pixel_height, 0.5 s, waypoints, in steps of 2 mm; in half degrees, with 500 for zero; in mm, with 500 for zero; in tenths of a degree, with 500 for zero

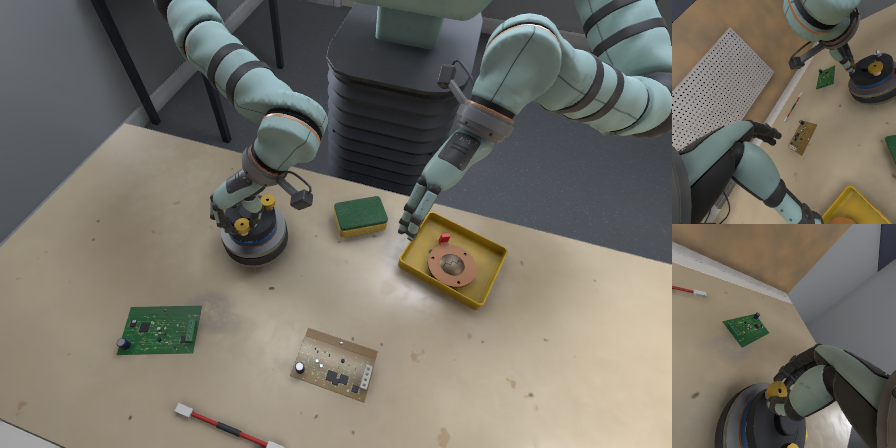R -143 491 336, -1 100 0, -99 -1 -17, 17, tips 11 24 104, 19 53 105, 3 55 105. L 134 400 309, -1 100 -1, 63 1 77, 81, tips 13 16 100, 18 -95 101, 3 -95 102. Base. Camera 1353, 1 82 57, 100 -2 0

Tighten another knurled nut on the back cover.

R241223431500479500503t500498500i500502500m500502500 L427204477500501500499t500500500i500499499m500501501 B500500500
